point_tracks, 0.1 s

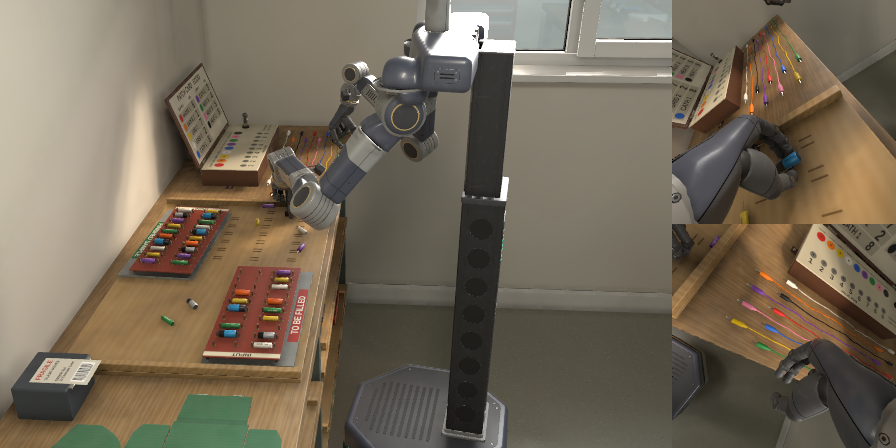R 45 -259 2387, 42 85 30, -87 29 39, 20, tips 15 30 124, 24 64 125, 6 64 125, -10 40 66, -21 39 59. L -133 -37 2182, 1 89 45, 5 45 -89, 24, tips 15 -27 124, 24 -66 126, 7 -67 125, -10 -41 66, -21 -39 60. Base. Camera 965, -1 -90 -44
0: (333.2, 110.6, 2.351)
1: (354.1, 141.7, 2.380)
2: (343.3, 145.7, 2.395)
3: (0.015, 0.030, 0.124)
4: (0.024, 0.064, 0.125)
5: (0.006, 0.064, 0.125)
6: (-0.010, 0.040, 0.066)
7: (-0.021, 0.039, 0.059)
10: (288.8, 173.4, 2.128)
11: (290.3, 213.7, 2.162)
12: (290.5, 207.4, 2.201)
13: (0.015, -0.027, 0.124)
14: (0.024, -0.066, 0.126)
15: (0.007, -0.067, 0.125)
16: (-0.010, -0.041, 0.066)
17: (-0.021, -0.039, 0.060)
base: (0.000, 0.000, 0.000)

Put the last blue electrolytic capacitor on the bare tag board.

0: (333.2, 110.6, 2.351)
1: (354.1, 141.7, 2.380)
2: (343.4, 145.7, 2.395)
3: (0.015, 0.029, 0.124)
4: (0.024, 0.065, 0.125)
5: (0.006, 0.065, 0.126)
10: (289.0, 174.5, 2.129)
11: (290.4, 214.8, 2.164)
12: (290.6, 208.4, 2.203)
